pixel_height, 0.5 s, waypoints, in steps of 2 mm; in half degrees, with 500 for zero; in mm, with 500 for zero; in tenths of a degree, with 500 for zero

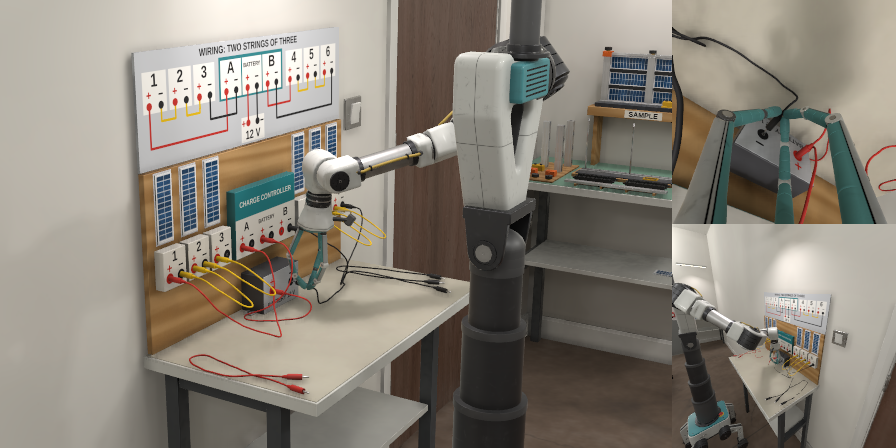R -62 778 2210, -11 99 5, -38 0 -92, 4, tips 0 -11 199, 3 4 198, -7 6 198. Base. Camera 1631, 0 27 96, 100 0 0

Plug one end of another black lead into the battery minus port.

R305283426500500500496t500506498i496496498m504496498 B500500500
